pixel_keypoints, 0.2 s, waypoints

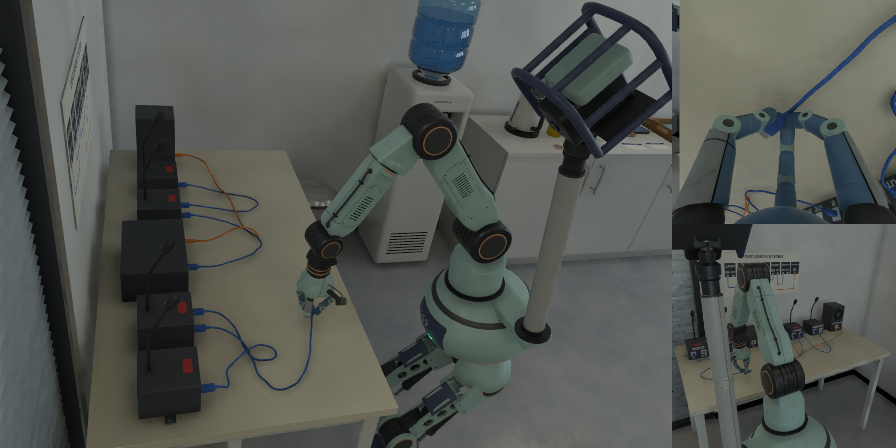R -67 229 1523, -15 76 63, -95 5 -29, 9, tips 0 -18 147, 7 7 144, -6 8 144. Base. Camera 1821, 14 -83 -54

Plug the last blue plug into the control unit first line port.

R470571501468617501460619501t500512495i493493495m507491495 B500500500
